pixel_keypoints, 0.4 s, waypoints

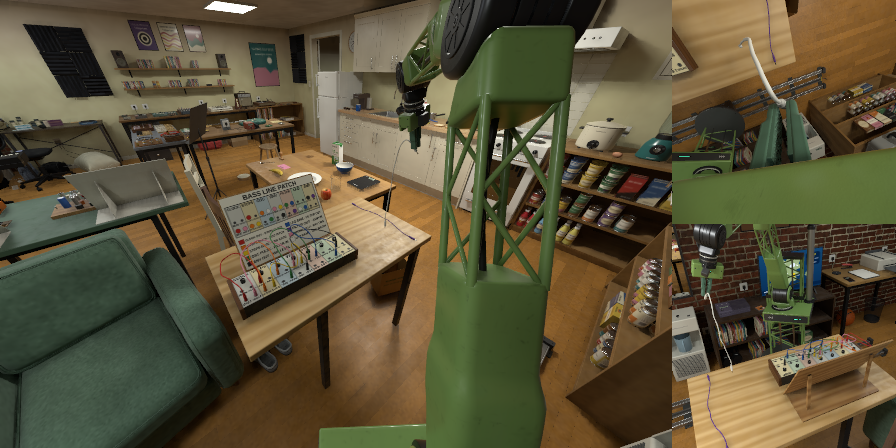R 298 -281 838, 26 74 63, 76 -56 34, 8. Base. Head -2 35. Camera 1493, 0 -82 -57

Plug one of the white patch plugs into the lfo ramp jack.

R581338484581390485584387481 B500500500 E499500
